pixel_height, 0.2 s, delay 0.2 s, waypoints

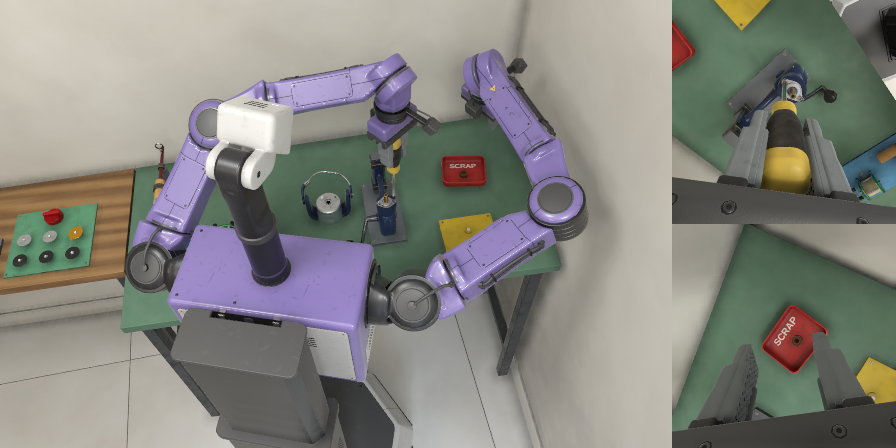R 243 1054 1022, 13 93 34, 67 17 -72, 48. L 27 984 858, 0 100 0, -71 0 -70, 29. Base. Camera 1281, -8 82 57, 100 9 0

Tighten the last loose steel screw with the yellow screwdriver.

R483115226 L392155297500429500471 B500500500
